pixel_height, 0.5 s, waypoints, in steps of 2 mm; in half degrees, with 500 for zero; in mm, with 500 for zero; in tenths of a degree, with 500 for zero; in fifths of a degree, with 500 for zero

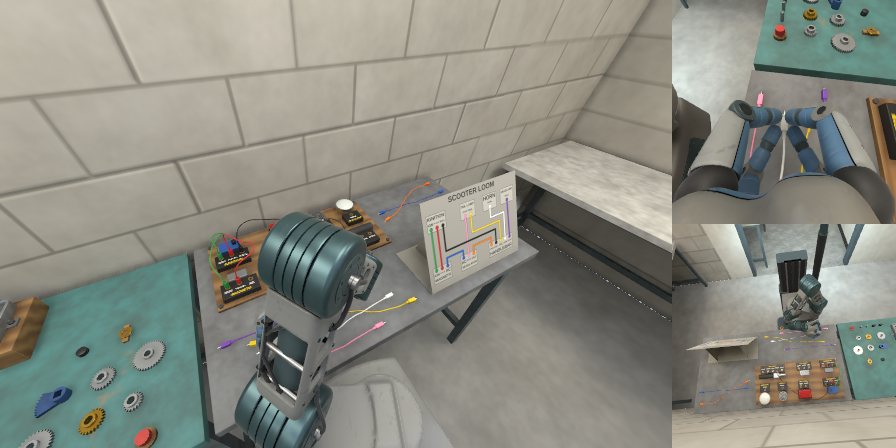R -164 614 244, -65 67 -36, 1 48 88, 17, tips 0 -17 156, 15 0 156, 0 20 157, -18 0 157. Base. Head -28 42. Camera 1555, 0 67 74, 100 0 0

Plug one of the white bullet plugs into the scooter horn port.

R277292514554481460485t500499501i500500500m500496498r505500498 B500500500
